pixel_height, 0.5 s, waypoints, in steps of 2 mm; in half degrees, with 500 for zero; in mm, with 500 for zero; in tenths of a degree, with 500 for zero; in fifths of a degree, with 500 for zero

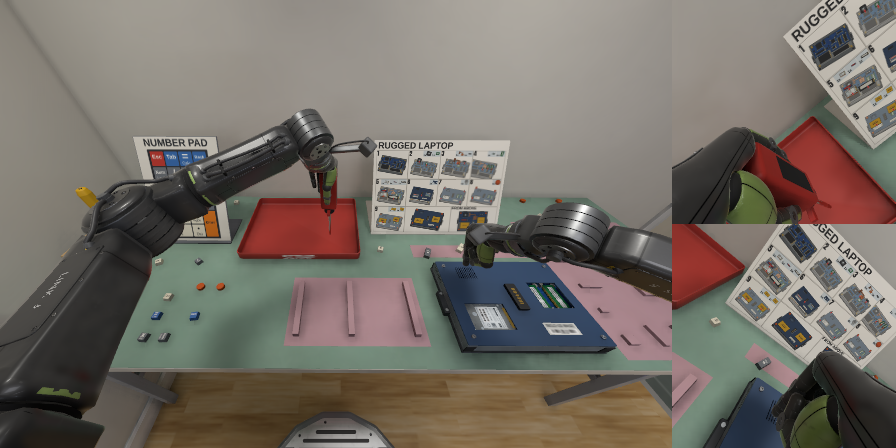R 303 410 324, 0 100 -1, 1 1 100, 0, tips 21 44 80, 17 46 124, 6 43 75, -10 41 66, -23 39 59. L -17 339 490, 2 100 1, -9 2 -100, 36, tips 12 -21 124, 22 -72 125, 5 -72 126, -13 -66 122, -28 -68 109. Base. Head 0 42. Camera 1319, 0 67 74, 100 0 0

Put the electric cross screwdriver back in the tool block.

R467261454500500500500t500500501i500502501m500500500r500499501l500500501 L329193491500500500485t504460484i498521494m501516495r501505498l500500500 B516583500
